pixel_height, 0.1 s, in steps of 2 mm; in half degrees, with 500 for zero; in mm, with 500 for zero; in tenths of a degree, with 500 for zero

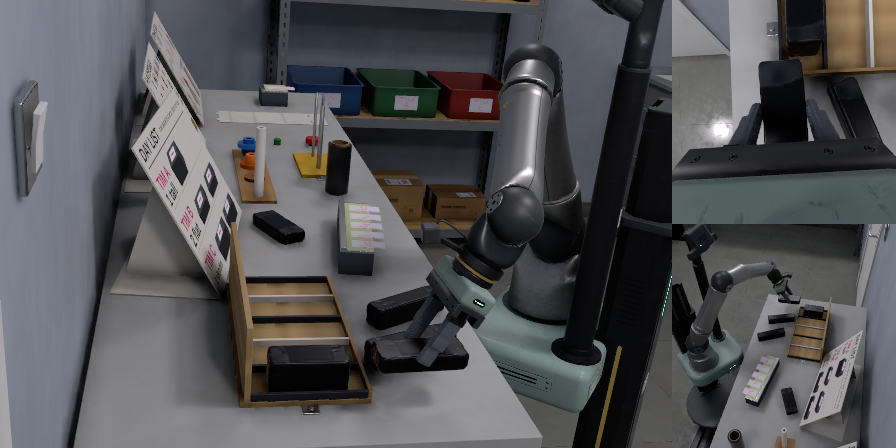R 162 583 1035, -49 87 -11, -21 0 98, 53. Base. Camera 1472, 3 37 93, 100 -8 0

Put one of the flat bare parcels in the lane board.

R390327452500501500490 B500500500
